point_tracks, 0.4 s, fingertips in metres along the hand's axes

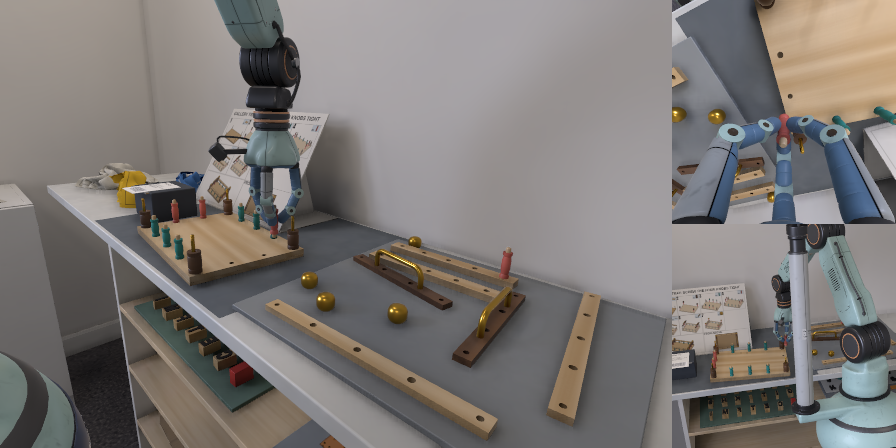R -110 -14 678, -3 95 30, 8 -29 95, 9, tips 0 -13 146, 11 6 146, -11 6 146. Base. Camera 284, 3 -95 -30
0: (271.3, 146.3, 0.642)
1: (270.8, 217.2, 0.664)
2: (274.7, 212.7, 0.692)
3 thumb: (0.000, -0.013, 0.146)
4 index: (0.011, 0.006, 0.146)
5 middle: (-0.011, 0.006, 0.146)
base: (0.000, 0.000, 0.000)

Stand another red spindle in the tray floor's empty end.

0: (261.1, 161.7, 0.653)
1: (261.1, 230.2, 0.679)
2: (264.2, 226.9, 0.698)
3 thumb: (0.000, -0.002, 0.141)
4 index: (-0.004, -0.002, 0.138)
5 middle: (0.002, -0.001, 0.139)
